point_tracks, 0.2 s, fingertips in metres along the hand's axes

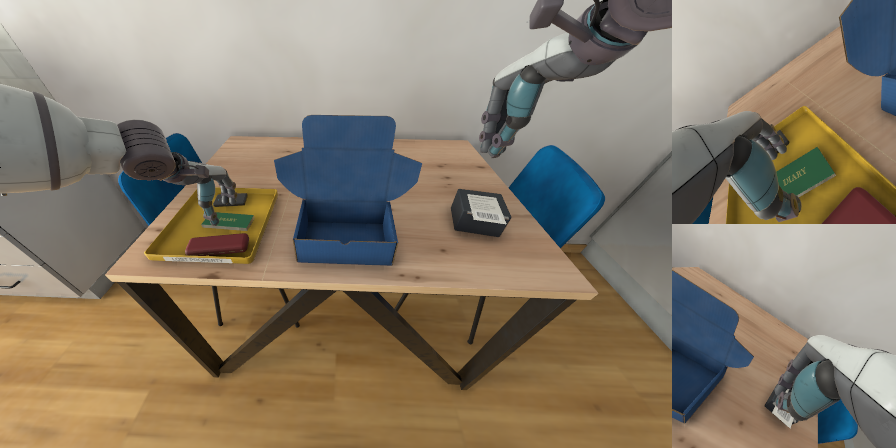R 283 -142 439, 0 74 67, 7 -67 74, 0, tips 21 50 153, 30 65 154, 6 63 154. L -319 -44 687, 1 75 66, -12 66 -74, 72, tips 21 -12 153, 30 -104 154, 6 -104 154. Base. Head 4 42. Camera 1244, 0 -74 -67
0: (529.5, 64.8, 0.358)
1: (495.9, 146.0, 0.431)
2: (491.3, 141.2, 0.446)
3 thumb: (0.021, 0.050, 0.153)
4 index: (0.030, 0.065, 0.154)
5 middle: (0.006, 0.063, 0.154)
10: (205.8, 168.9, 0.608)
11: (213.2, 217.9, 0.653)
12: (228.4, 197.8, 0.721)
13 thumb: (0.021, -0.012, 0.153)
14 index: (0.030, -0.104, 0.154)
15 middle: (0.006, -0.104, 0.154)
base: (0.000, 0.000, 0.000)
head: (0.068, 0.732)

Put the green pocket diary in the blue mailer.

0: (529.3, 64.7, 0.358)
1: (495.7, 146.0, 0.431)
2: (491.0, 141.0, 0.447)
3 thumb: (0.022, 0.052, 0.152)
4 index: (0.030, 0.062, 0.154)
10: (210.3, 180.4, 0.630)
11: (217.1, 227.0, 0.675)
12: (231.5, 206.7, 0.743)
